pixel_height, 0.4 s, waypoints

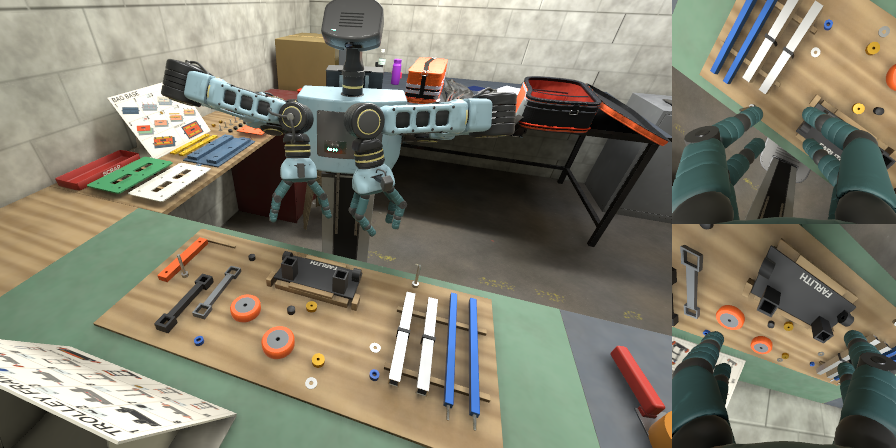R -76 438 651, 3 93 -36, 97 5 22, 112, tips 19 -66 131, 19 66 131, -19 66 131, -19 -66 131. L 107 410 574, 22 95 -21, -95 16 -28, 37, tips 19 25 131, 19 -28 132, -19 -28 132, -19 28 132. Base. Camera 652, 1 58 81, 100 -3 0

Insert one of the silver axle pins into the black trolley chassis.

R305212214498503493500t500500500i500500500m500500500r500500500 L390232196475475490490t500500500i500504500m500504500r500496500
